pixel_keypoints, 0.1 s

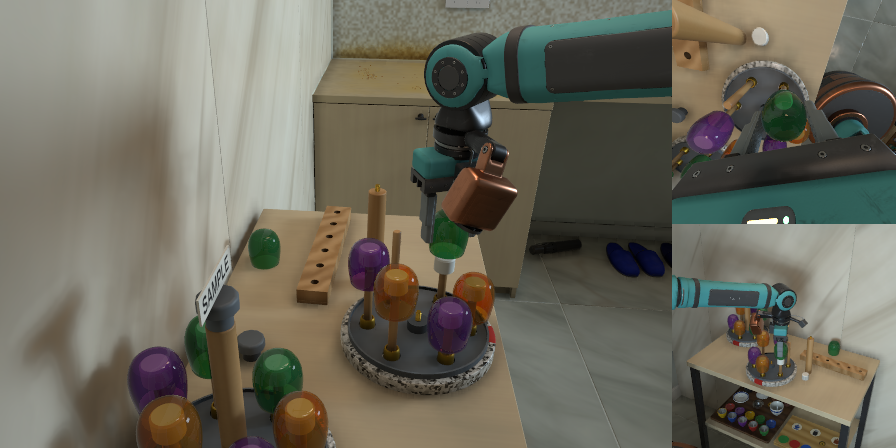R 161 8 795, -1 88 47, 96 -13 25, 56. Camera 1316, 0 -88 -47

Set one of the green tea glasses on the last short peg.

R620392502588515503633505501
